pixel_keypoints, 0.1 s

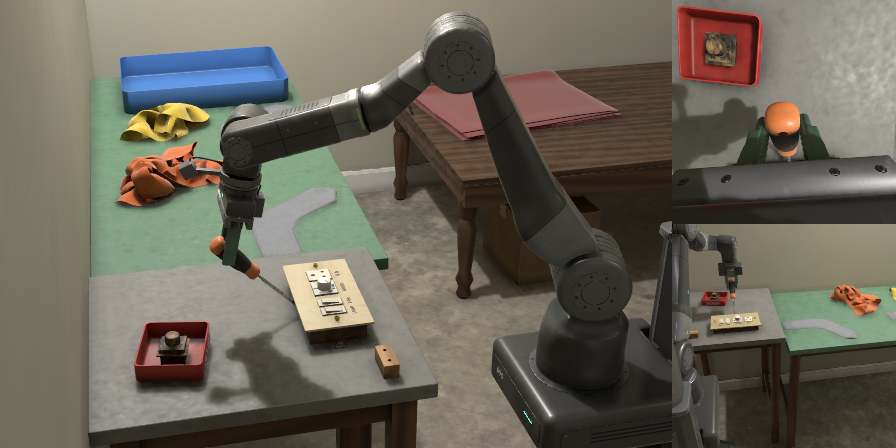R -185 49 1714, -19 89 41, -21 -45 87, 32. Base. Camera 960, -1 -89 -45

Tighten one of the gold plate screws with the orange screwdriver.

R409428496404534499401514496 B500500500
